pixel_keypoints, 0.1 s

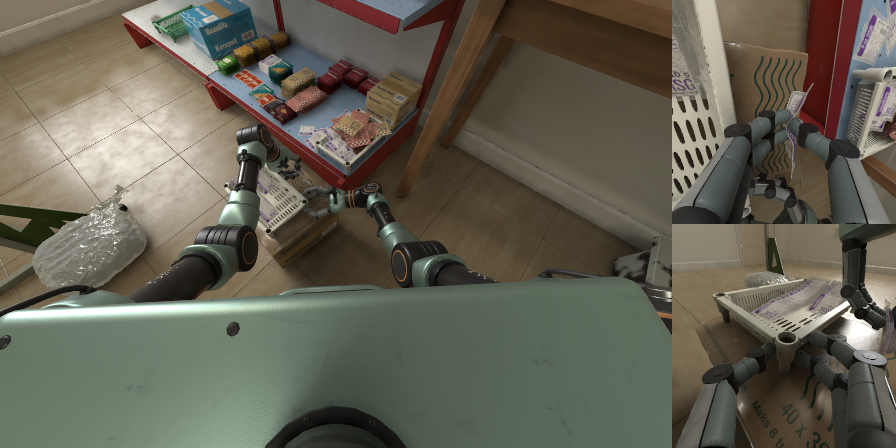R -105 -68 794, -96 10 26, 0 -94 35, 26, tips 0 -16 146, 12 36 147, -12 18 146. L -154 -192 829, 28 16 95, 68 -73 -8, 0, tips 0 13 147, 12 0 147, -12 0 146. Camera 904, 0 -43 -90

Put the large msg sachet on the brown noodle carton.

R502464500469476503470464496t500508497i500496500m500495498 L439405504460418500456424503t500481491i500512493m500511495
